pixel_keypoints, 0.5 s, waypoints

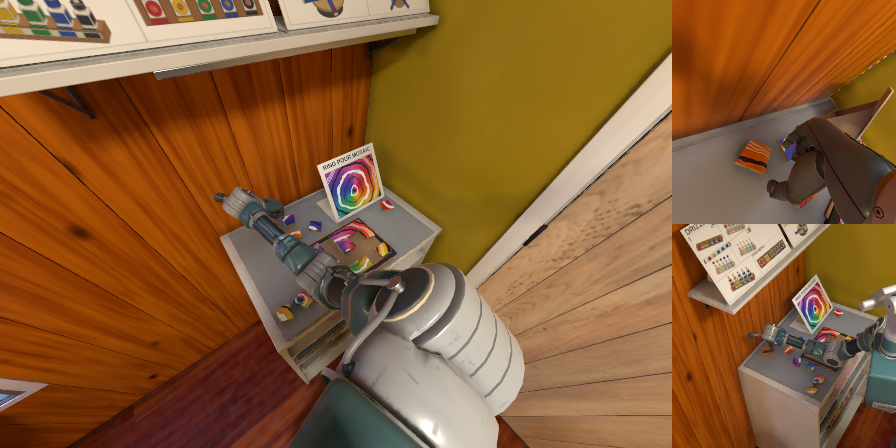R -242 -11 843, 1 64 76, 35 -72 60, 35, tips 15 12 124, 15 81 126, 6 44 74, -10 40 66, -21 39 60. Base. Head -53 49. Camera 1557, 0 -65 -76

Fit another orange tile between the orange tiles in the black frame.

R421460529427500531432487523t500499500i500501500m501500500r500500500l500500500 B500500500 E500499
